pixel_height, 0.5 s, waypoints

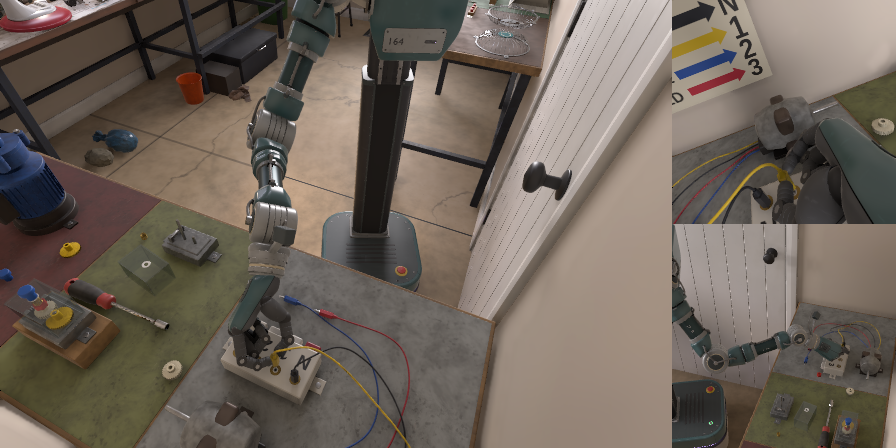R -83 585 238, 49 60 -64, -81 2 -59, 1, tips 15 36 106, 18 59 108, 7 45 62, -10 43 55, -22 43 50. Base. Camera 655, 1 74 67, 100 -2 0

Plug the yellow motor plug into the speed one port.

R275366060497500499499t503511494i502490494m500500500r500501499l500500500
